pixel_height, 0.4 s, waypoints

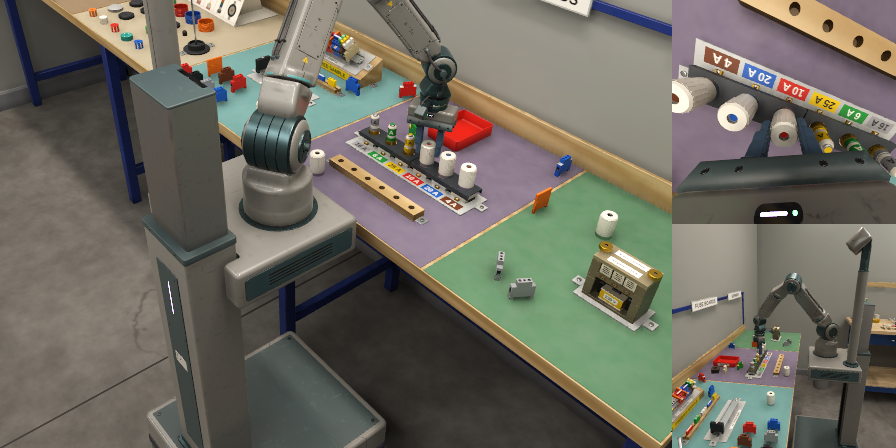R 251 893 1438, 0 100 0, -92 0 39, 36. Base. Camera 968, 2 62 79, 100 -3 0

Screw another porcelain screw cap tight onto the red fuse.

R427149074500514500492 B500500500
